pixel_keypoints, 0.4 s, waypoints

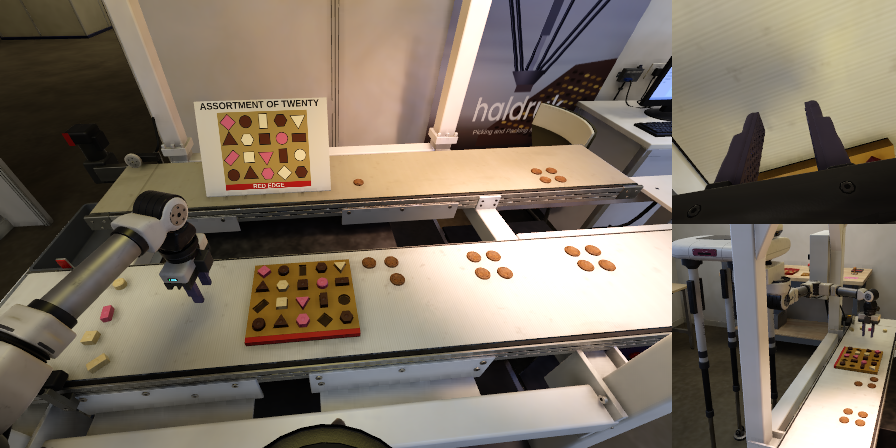R -297 144 663, 1 74 67, 4 -67 74, 36. Base. Head -4 42. Camera 615, 0 -74 -67

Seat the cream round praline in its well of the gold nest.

R285525548302594542316565540 E500501
